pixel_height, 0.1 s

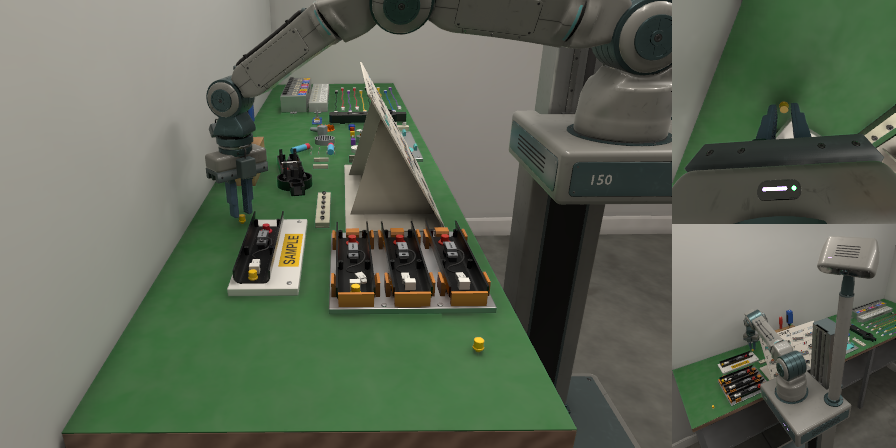R -195 415 1020, 0 100 1, 77 0 64, 20. Base. Camera 446, -1 40 91, 100 1 0

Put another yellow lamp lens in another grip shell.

R240212022500500500500 B500500500
